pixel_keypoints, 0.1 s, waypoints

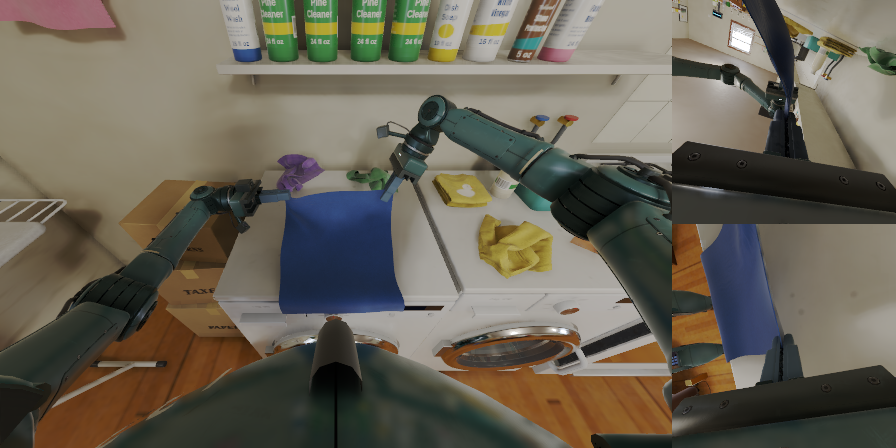R 127 -73 578, -40 73 55, 1 -60 80, 2. L -130 -74 573, 100 -6 -6, 1 -59 80, 2. Base. Head 0 45. Camera 1356, 0 -71 -71

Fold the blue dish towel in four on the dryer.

R572391534546450555545446541 L408451552452444544451449558 B500500500 E503500
